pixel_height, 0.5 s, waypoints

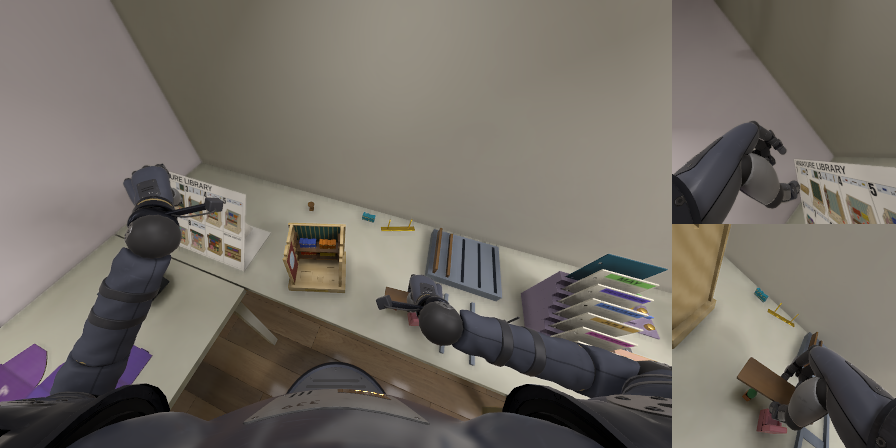R 206 621 221, 2 100 4, 27 -4 96, 20, tips 15 22 124, 15 70 125, 6 45 63, -10 43 56, -22 41 51. L -396 373 404, -35 71 61, 35 71 -61, 28, tips 14 -18 124, 15 -76 126, 6 -44 74, -10 -40 66, -21 -39 60. Base. Head 0 52. Camera 724, 0 79 62, 100 0 0

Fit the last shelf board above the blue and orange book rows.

R340294140502480500485t501512497i501488497m500500500r500501500l501499501 L171186351500500500499t500500500i500500500m500500500r500500500l500500500 B500500500
